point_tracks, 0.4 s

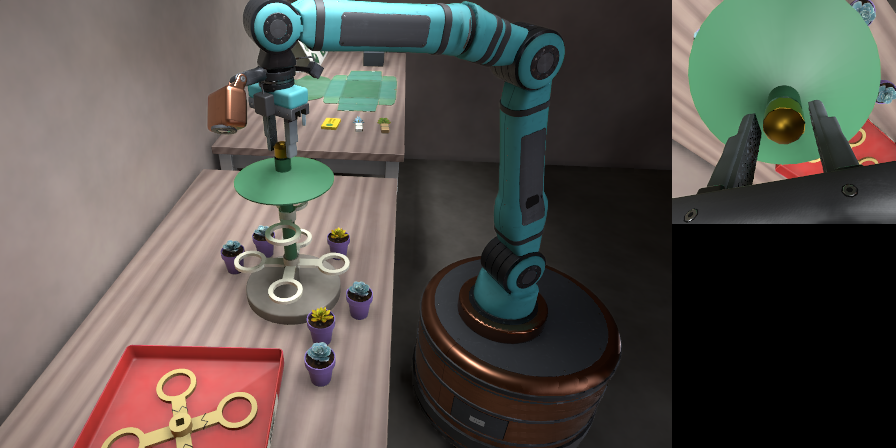R -104 -149 899, 1 83 56, 77 35 -53, 41. Base. Camera 747, -1 -83 -56
0: (275.8, 84.3, 0.832)
1: (270.0, 142.0, 0.916)
2: (292.4, 150.2, 0.883)
base: (0.000, 0.000, 0.000)

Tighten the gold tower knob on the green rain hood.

0: (275.8, 83.9, 0.832)
1: (265.1, 148.1, 0.891)
2: (295.9, 143.6, 0.907)
